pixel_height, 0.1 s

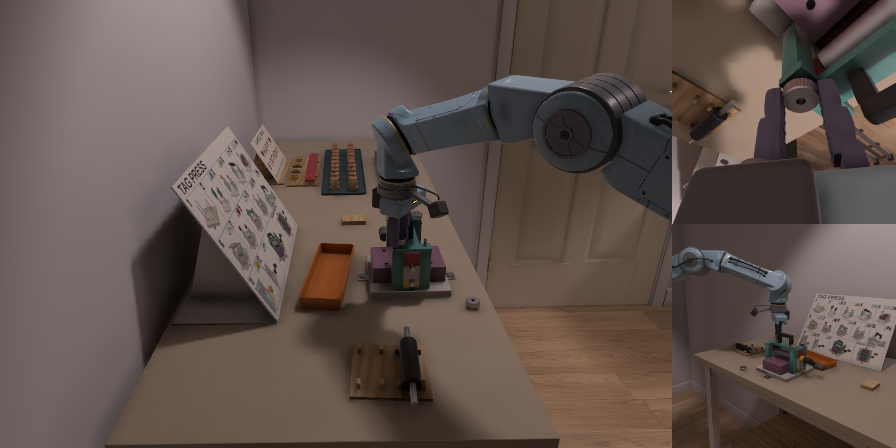R 99 405 831, -1 100 -1, 58 2 82, 24. Base. Camera 529, -1 41 91, 100 3 0

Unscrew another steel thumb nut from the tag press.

R398238124501444501476 B500500500
